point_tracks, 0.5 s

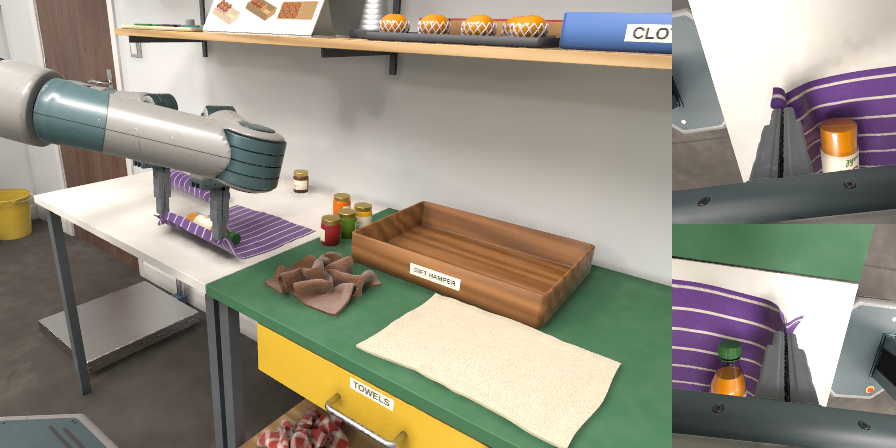R -273 23 1207, -7 95 31, -65 19 -74, 2. L -453 -39 1348, -8 95 31, 65 -19 73, 2. Base. Camera 529, 3 -93 -36
0: (218.7, 182.9, 1.170)
1: (222.2, 231.9, 1.215)
2: (214.5, 233.7, 1.199)
10: (160.5, 162.7, 1.311)
11: (165.5, 207.2, 1.356)
12: (158.1, 208.6, 1.340)
base: (0.000, 0.000, 0.000)

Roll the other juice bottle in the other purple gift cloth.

0: (232.1, 171.2, 1.192)
1: (232.2, 220.7, 1.230)
2: (224.4, 221.7, 1.212)
10: (173.6, 152.5, 1.333)
11: (175.4, 197.4, 1.371)
12: (167.8, 198.0, 1.354)
